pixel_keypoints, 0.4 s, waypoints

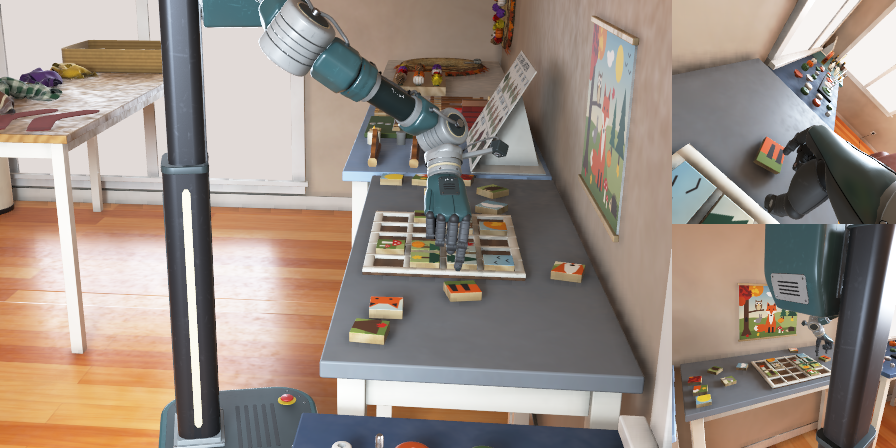R 206 54 1547, -1 95 32, 3 32 -95, 41, tips 15 8 125, 15 85 126, 6 44 74, -10 40 66, -22 39 59. Base. Camera 589, 0 -95 -31

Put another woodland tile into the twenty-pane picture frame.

R620464475613554478621575474t500500500i500500500m500500500r500500500l500500500 B500500500
